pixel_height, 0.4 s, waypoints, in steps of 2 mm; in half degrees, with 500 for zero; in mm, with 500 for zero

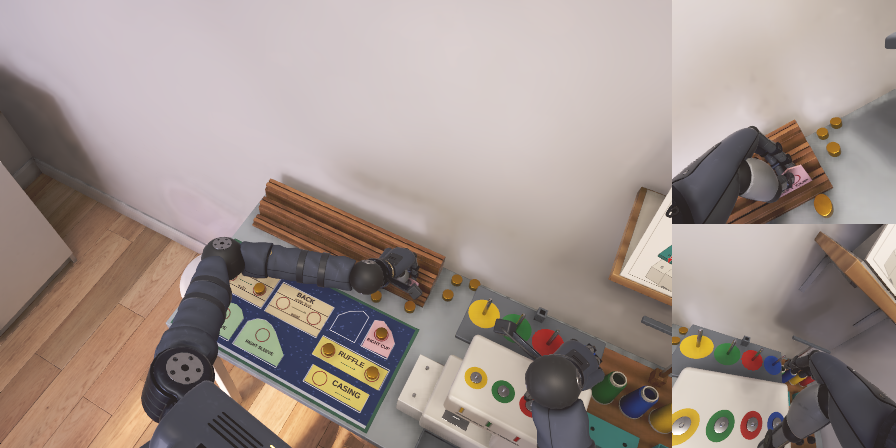R 361 977 327, 0 100 0, 80 0 61, 96, tips 15 -12 123, 21 106 124, 4 106 125, -13 107 122, -28 104 102. L 157 1239 655, 25 97 2, -48 14 -86, 0, tips 15 -40 124, 24 -52 125, 5 -52 125, -10 -40 62, -21 -40 56. Camera 2085, -2 83 55, 100 2 0

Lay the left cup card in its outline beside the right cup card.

R552373554500500500500 L401276437484500510500t502485494i498507497m500507496r500500496l500500498
